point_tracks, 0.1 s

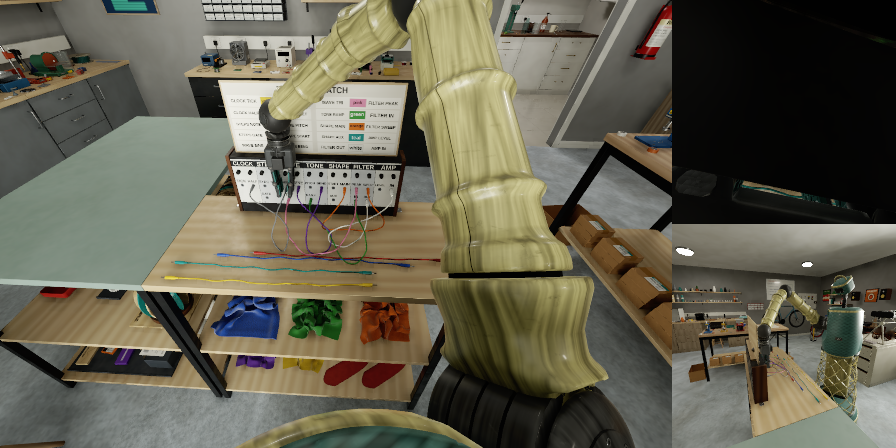R -162 -113 902, 0 76 64, 100 4 -4, 22. Base. Head -37 40. Camera 622, 0 -76 -65
0: (279.5, 153.1, 0.824)
1: (277.7, 187.6, 0.903)
2: (290.8, 188.0, 0.901)
base: (0.000, 0.000, 0.000)
head: (-0.645, 0.705)

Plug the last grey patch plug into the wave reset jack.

0: (275.6, 147.6, 0.797)
1: (273.2, 183.5, 0.876)
2: (288.6, 183.9, 0.874)
